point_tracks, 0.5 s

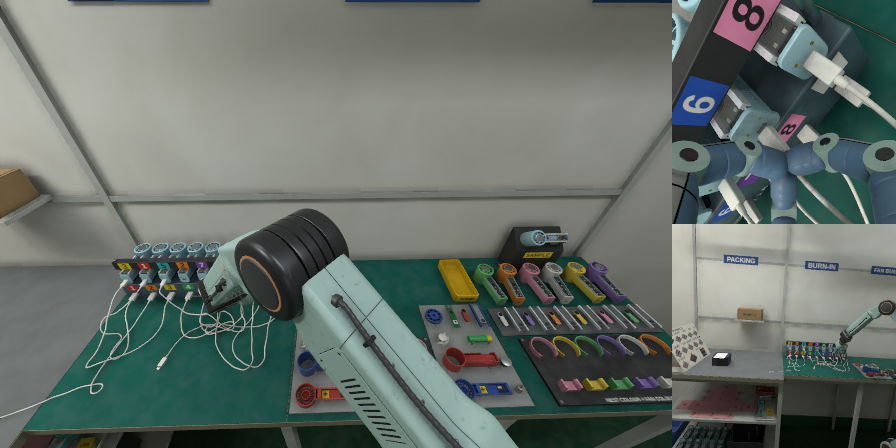R -246 190 816, 3 17 99, 10 98 -17, 0, tips 0 -5 130, 8 5 132, -8 5 132. Base. Camera 731, 0 -81 -59
0: (241.8, 286.5, 0.697)
1: (256.1, 280.5, 0.817)
2: (256.4, 287.1, 0.814)
3: (0.000, -0.005, 0.130)
4: (0.008, 0.005, 0.132)
5: (-0.008, 0.005, 0.132)
base: (0.000, 0.000, 0.000)

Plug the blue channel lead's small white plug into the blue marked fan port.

0: (243.3, 283.0, 0.708)
1: (257.3, 277.6, 0.827)
2: (257.5, 284.0, 0.824)
3: (0.000, 0.001, 0.126)
4: (-0.005, -0.003, 0.121)
5: (0.005, -0.003, 0.122)
